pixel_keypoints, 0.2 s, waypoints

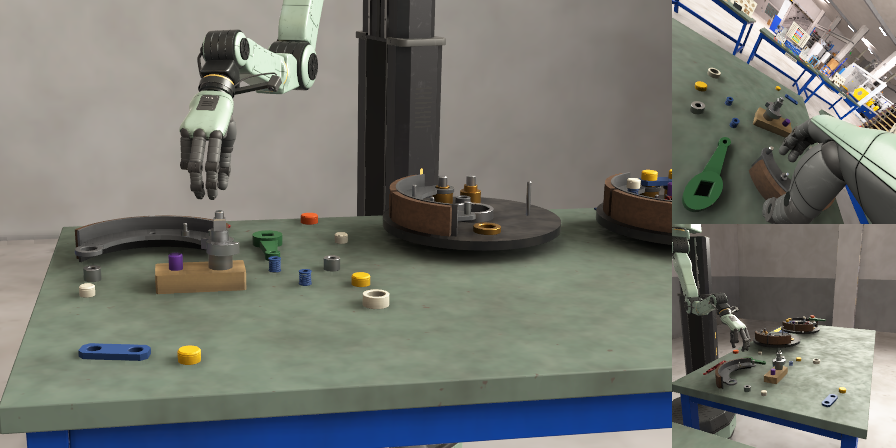R -213 -69 1861, -2 98 20, -21 19 -96, 70, tips 19 11 148, 31 101 150, 8 100 150, -13 48 80. Base. Camera 1349, 0 -97 -26

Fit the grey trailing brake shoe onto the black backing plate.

R347344495352439498343453494t500500500i500500500m500500500r500500500 B500500500
